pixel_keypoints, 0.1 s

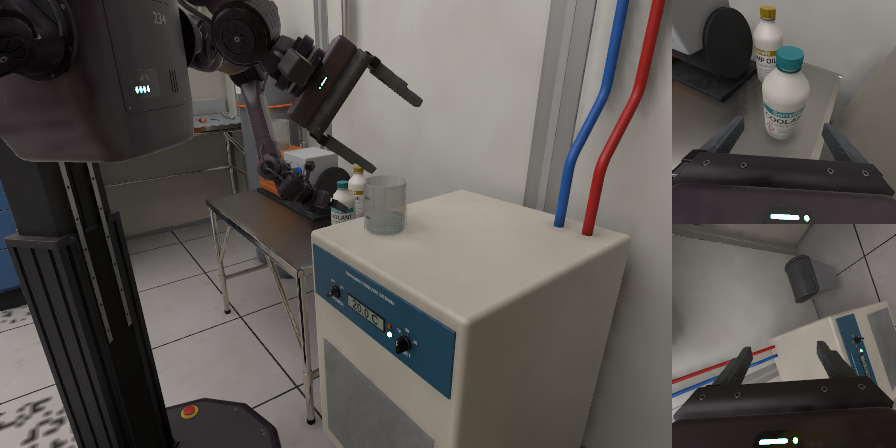R 68 -118 528, 81 50 30, -56 81 19, 90. L -23 -56 1316, 49 23 84, 83 16 -53, 110. Camera 1184, -3 -93 -36

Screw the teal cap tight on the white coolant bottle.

R475279501 L466445472504466474470458475
